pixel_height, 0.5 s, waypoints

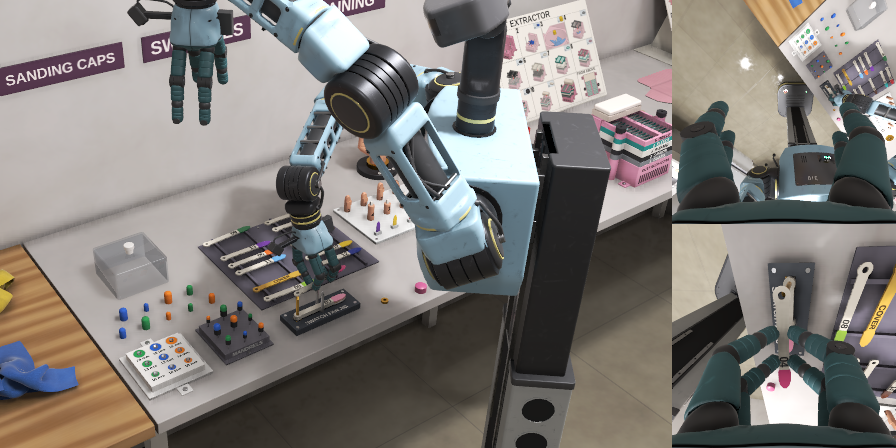R -2 1078 1447, 20 98 -3, -58 14 81, 7, tips 19 -12 130, 19 11 131, -19 11 131, -19 -11 131. L -174 545 1157, 0 100 0, 8 0 100, 112, tips 19 66 131, 19 -66 131, -19 -66 131, -19 66 131. Base. Camera 1168, 2 55 84, 100 -3 0

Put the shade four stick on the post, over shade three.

R319279084500502500493t500509497i500483492m500485493r500515493 L200093624500500500500 B500500500
